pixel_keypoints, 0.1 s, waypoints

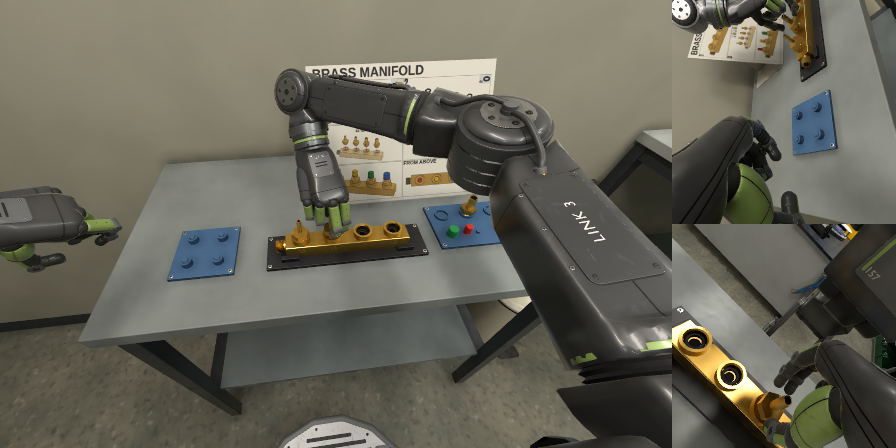R -7 -7 523, 0 68 74, 34 69 -64, 33, tips 15 22 124, 23 70 125, 7 70 126, -10 40 66, -22 39 60. L -367 40 405, -23 41 88, -80 44 -41, 22, tips 17 -21 106, 17 -73 107, 6 -43 74, -10 -40 66, -21 -39 60. Base. Head -7 47. Camera 1347, 0 -68 -74

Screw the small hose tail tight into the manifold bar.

R495415499492483491499504509t500508500i500491500m500492499r500500500l500500500 L185486497231552496267528501t500500500i500500500m500500499r500499500l500500500 B500500500 E496498
